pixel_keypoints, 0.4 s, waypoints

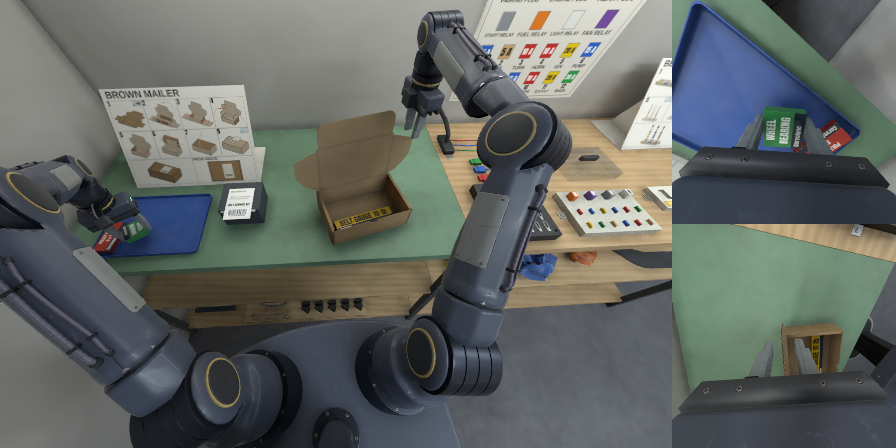R 210 -260 686, 0 56 83, 32 78 -53, 31. L -574 21 710, -1 55 84, -82 48 -32, 54. Base. Head -9 56. Camera 651, 0 -56 -83

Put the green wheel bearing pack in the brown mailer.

R587292500 L272447424293500436319484432 B500500500 E499500
